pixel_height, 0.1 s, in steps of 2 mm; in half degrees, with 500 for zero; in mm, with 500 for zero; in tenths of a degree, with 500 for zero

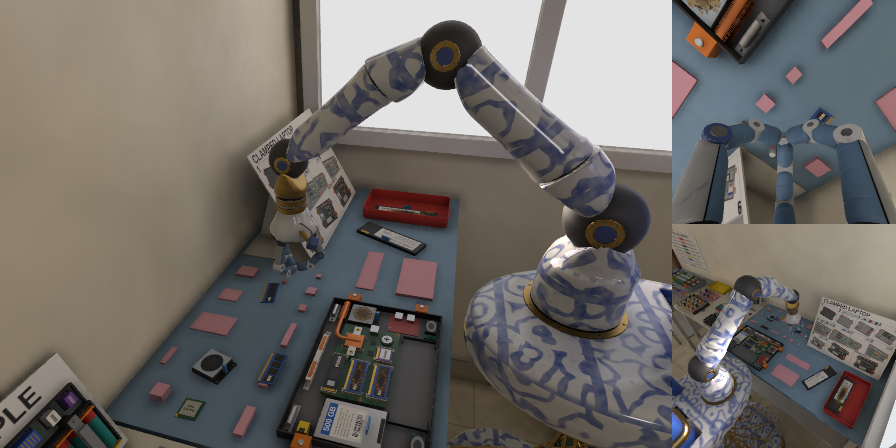R -88 540 745, 0 100 -1, -100 0 0, 8, tips 0 -12 132, 10 6 132, -10 7 132. Base. Camera 1401, 0 50 87, 100 0 0

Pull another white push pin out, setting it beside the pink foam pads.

R284267423501479501492t500502498i496499498m505498497 B500500500
